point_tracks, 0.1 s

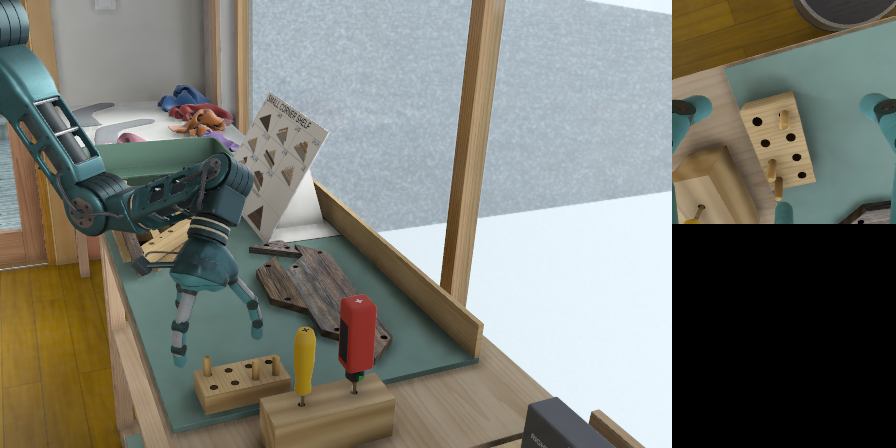R -201 169 1115, -4 92 39, 36 -35 86, 134, tips 0 -73 153, 66 38 153, -66 38 153. Base. Camera 725, 4 -92 -39
0: (203.3, 262.5, 1.068)
1: (178.3, 357.3, 1.048)
2: (229.8, 309.3, 1.182)
3: (0.000, -0.073, 0.153)
4: (0.066, 0.038, 0.153)
5: (-0.066, 0.038, 0.153)
base: (0.000, 0.000, 0.000)

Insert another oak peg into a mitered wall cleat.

0: (203.4, 263.9, 1.069)
1: (181.2, 356.1, 1.055)
2: (227.7, 312.6, 1.176)
3: (0.000, -0.068, 0.152)
4: (0.058, 0.033, 0.153)
5: (-0.058, 0.033, 0.152)
